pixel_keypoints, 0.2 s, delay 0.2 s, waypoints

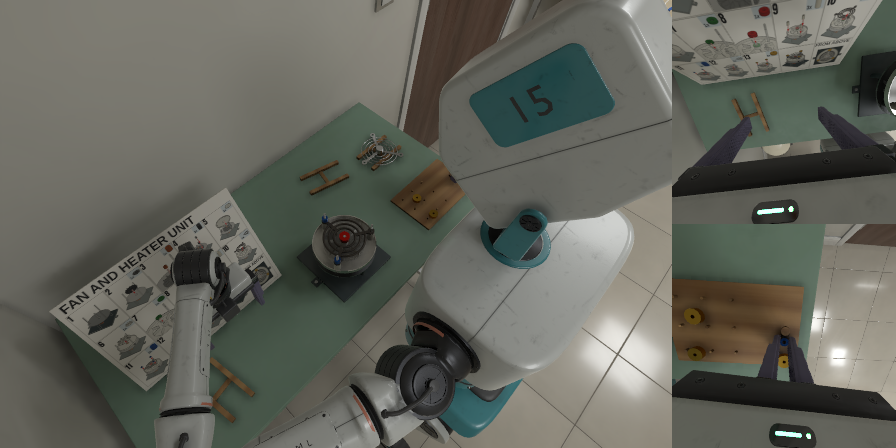R 383 -151 1221, 0 52 85, 77 -55 33, 15. L -216 206 824, 0 52 85, 70 -61 37, 124. Camera 1809, 0 -52 -85

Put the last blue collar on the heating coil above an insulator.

R631385487618427490622421486 L384613500424608500371679500
